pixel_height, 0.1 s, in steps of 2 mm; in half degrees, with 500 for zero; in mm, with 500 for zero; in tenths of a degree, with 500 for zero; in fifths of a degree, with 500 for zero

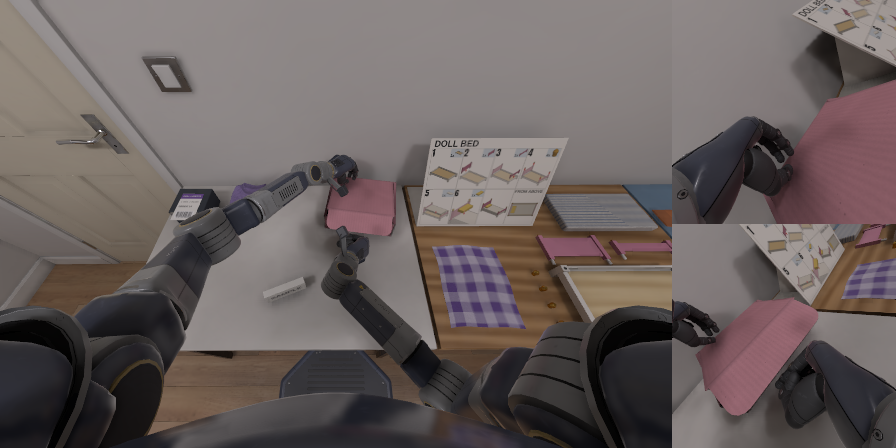R 34 648 387, -37 57 73, 93 21 31, 0, tips 21 44 80, 17 47 124, 6 44 74, -10 40 66, -22 39 60. L 49 606 602, 23 92 31, -63 39 -68, 9, tips 12 -34 122, 24 -58 126, 3 -58 126, -10 -39 65, -21 -40 58. Base. Head 0 56. Camera 1488, 0 83 56, 100 0 0

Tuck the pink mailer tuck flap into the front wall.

R345235419t500500500i500502501m500499500r500501500l500500500 L344177442507510498501t502500502i499500500m501499500r500499501l500500500 B500500500
